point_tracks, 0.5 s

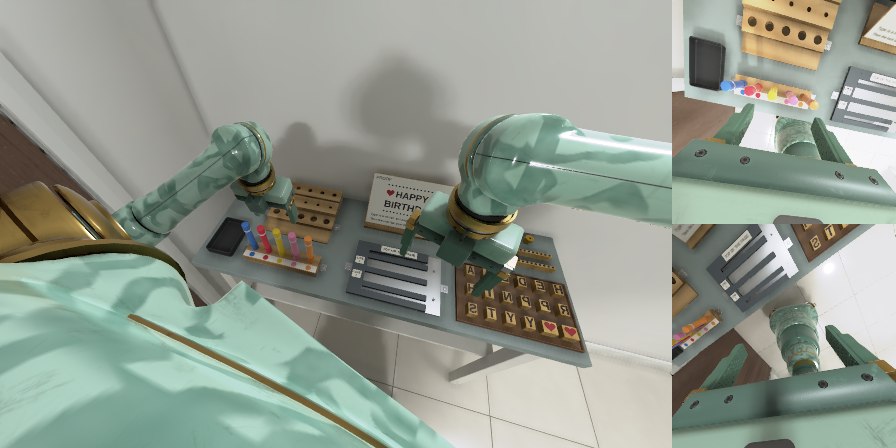R 165 68 402, 0 62 79, 81 46 -36, 110. L -141 -23 593, 5 47 88, 97 21 -16, 80. Base. Camera 1488, 0 -62 -79
0: (471.5, 217.6, 0.308)
1: (402.3, 245.4, 0.426)
2: (481.4, 288.5, 0.379)
10: (258.6, 181.4, 0.488)
11: (294.8, 217.5, 0.585)
12: (255.1, 208.9, 0.601)
base: (0.000, 0.000, 0.000)

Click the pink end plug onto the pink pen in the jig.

done
